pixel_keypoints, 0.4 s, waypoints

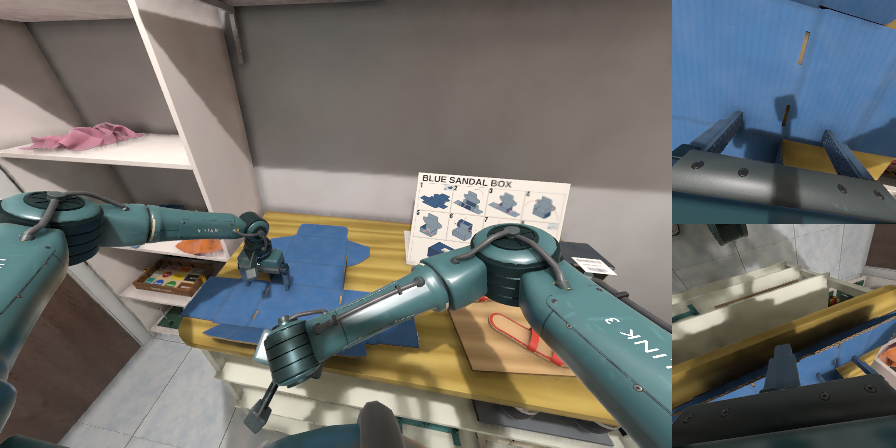R -95 270 459, -19 52 83, -96 -29 -4, 0. L -202 177 665, 0 82 58, -99 -8 11, 110. Base. Head 9 35. Camera 542, 0 -82 -58

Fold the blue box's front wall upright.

R462638572464654557454650557 L424548509410588509454596506 B500500500
